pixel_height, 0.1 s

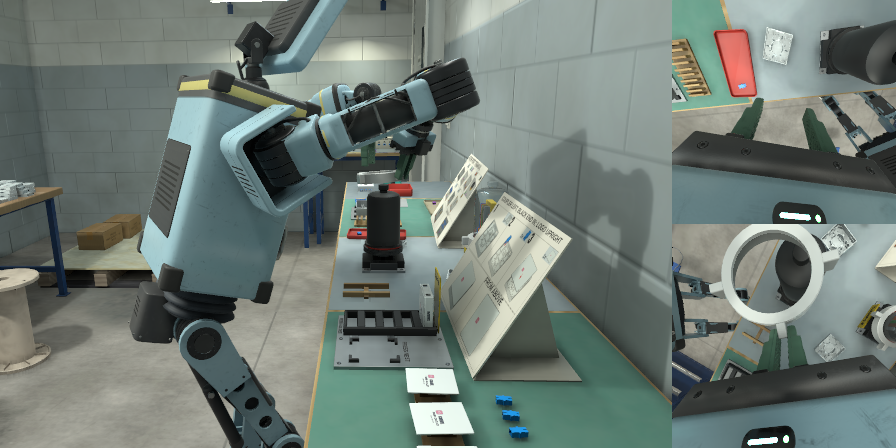R 170 210 1370, -25 92 29, 78 1 63, 11. L 100 214 1675, 1 100 1, -38 1 -92, 56. Base. Camera 506, 0 24 97, 100 1 0

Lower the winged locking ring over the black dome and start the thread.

R399173292500517500489 L367161290500500500500 B500500500
